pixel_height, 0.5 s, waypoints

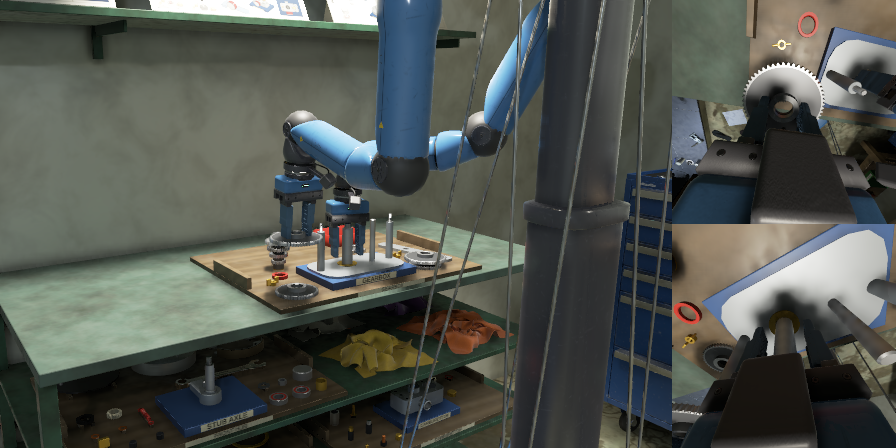R 31 408 1514, 1 100 -2, 94 0 35, 53. L -83 328 1381, -6 99 8, 82 0 57, 42. Base. Camera 483, 0 22 98, 100 -1 0

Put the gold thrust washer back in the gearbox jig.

R346249076500500500504 L296229157500500500490 B500500500
